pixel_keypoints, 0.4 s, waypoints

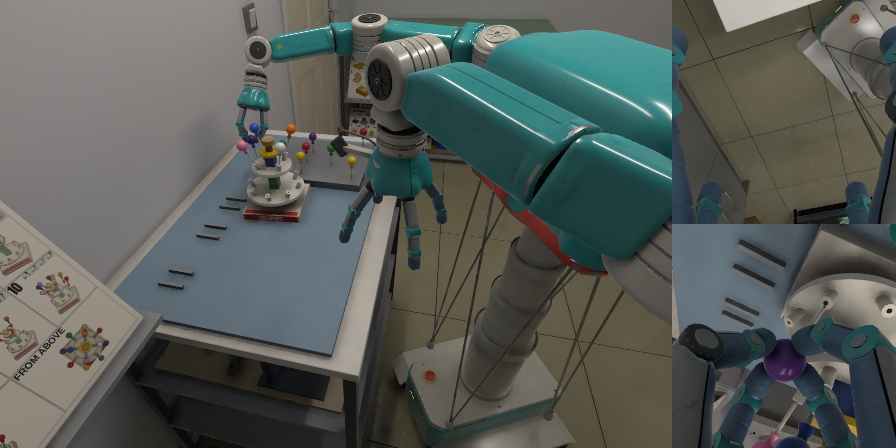R -226 -227 989, -13 97 20, 84 22 -49, 19, tips 0 -16 121, 16 0 121, 0 17 121, -16 0 121. L 83 3 533, 4 76 64, -24 -62 75, 126, tips 0 73 123, 73 0 123, 0 -73 123, -73 0 123. Base. Camera 1473, -4 -76 -64

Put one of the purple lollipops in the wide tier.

R419302501411371498418373505t500516490i476501485m500476485r524501484 L563391500t500500500 B500500500
